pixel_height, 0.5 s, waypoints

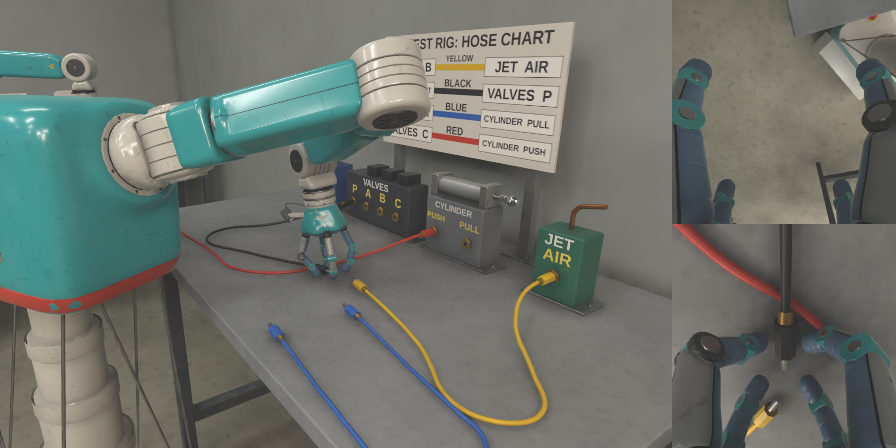R -14 371 852, 13 99 -9, 98 -12 18, 39, tips 0 -26 122, 27 0 123, 0 27 123, -27 0 123. L -631 215 1255, 0 100 0, 90 0 -44, 126, tips 0 73 123, 73 0 123, 0 -73 123, -73 0 123. Base. Camera 385, 0 31 95, 100 1 0

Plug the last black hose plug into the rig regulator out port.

R320267011500500500502t500498501i502500501m500501500r500500500 L093153171 B500500500
